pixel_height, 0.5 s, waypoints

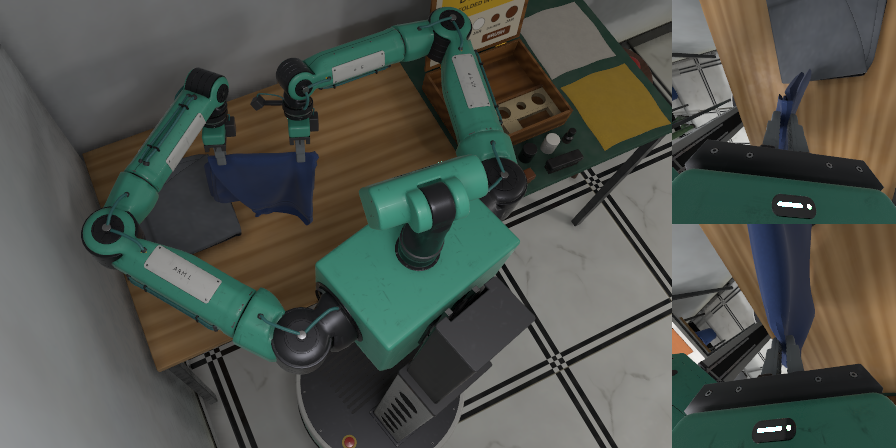R -52 1251 743, 3 94 -35, -7 35 93, 8. L -239 1249 733, 3 97 -23, -7 24 97, 12. Base. Camera 1559, 2 91 41, 100 -3 0

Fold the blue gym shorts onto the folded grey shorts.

R264162307483530501497 L187147309494528500495 B500500500
